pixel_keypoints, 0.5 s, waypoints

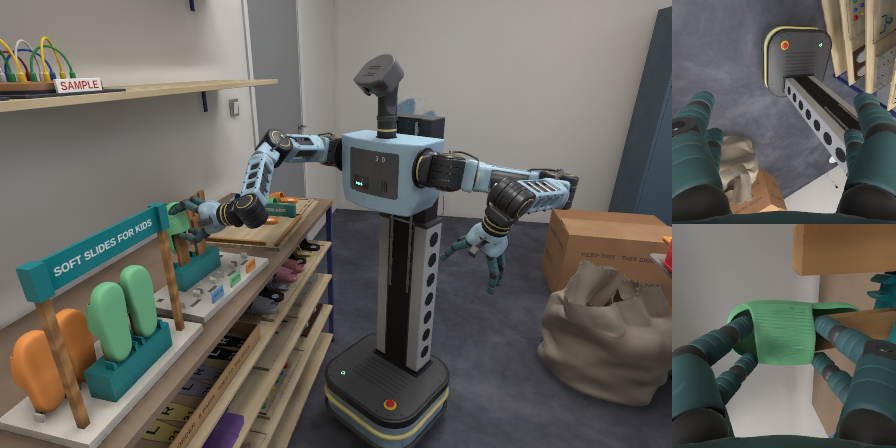R -412 -7 1073, -91 11 39, 23 93 28, 49, tips 19 -32 131, 19 33 131, -19 33 131, -19 -33 131. L 326 108 958, -15 73 67, -72 -55 43, 112, tips 19 66 131, 19 -66 131, -19 -66 131, -19 66 131. Base. Camera 594, -2 -93 -37

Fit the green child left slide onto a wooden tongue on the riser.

R384498510347492513353520507t500501500i500497500m500498500r500501500 L653512500 B500500500
